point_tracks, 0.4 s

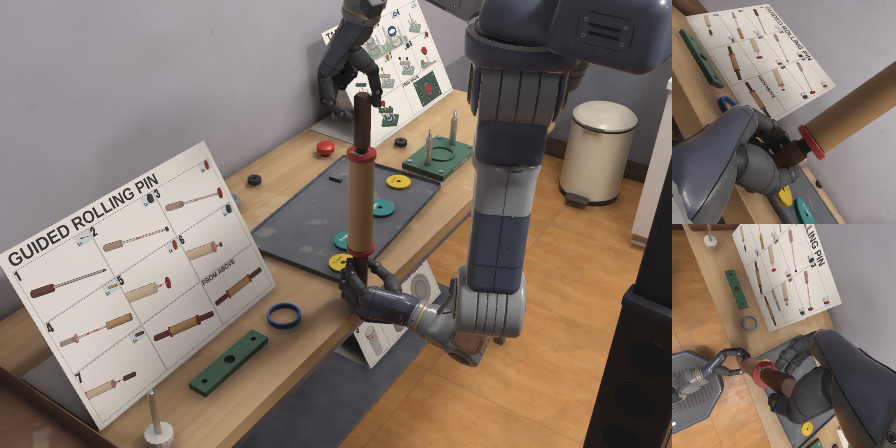R 40 -186 1193, 41 75 52, -91 34 24, 32, tips 14 24 124, 24 70 125, 6 71 125, -10 43 56, -22 42 51. L 43 74 1374, -39 -63 67, 91 -14 40, 20, tips 15 -28 124, 21 -64 126, 4 -62 125, -12 -61 121, -28 -59 109. Base. Camera 904, 0 -82 -57
0: (328.4, 37.8, 1.131)
1: (375.6, 98.4, 1.187)
2: (345.3, 110.8, 1.200)
3: (0.014, 0.024, 0.124)
4: (0.024, 0.070, 0.125)
5: (0.006, 0.071, 0.125)
6: (-0.010, 0.043, 0.056)
7: (-0.022, 0.042, 0.051)
10: (387.8, 310.8, 1.293)
11: (368.3, 262.3, 1.382)
12: (348.8, 265.9, 1.366)
13: (0.015, -0.028, 0.124)
14: (0.021, -0.064, 0.126)
15: (0.004, -0.062, 0.125)
16: (-0.012, -0.061, 0.121)
17: (-0.028, -0.059, 0.109)
base: (0.000, 0.000, 0.000)

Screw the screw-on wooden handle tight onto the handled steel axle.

0: (342.0, 48.7, 1.098)
1: (369.8, 93.8, 1.202)
2: (351.6, 117.6, 1.183)
3: (0.014, 0.023, 0.124)
4: (0.024, 0.071, 0.125)
6: (-0.010, 0.042, 0.058)
7: (-0.021, 0.041, 0.051)
10: (387.4, 312.5, 1.293)
11: (364.2, 265.1, 1.379)
12: (352.1, 267.3, 1.370)
13: (0.011, -0.058, 0.112)
14: (0.020, -0.046, 0.120)
15: (0.004, -0.056, 0.122)
16: (-0.012, -0.056, 0.120)
17: (-0.027, -0.056, 0.108)
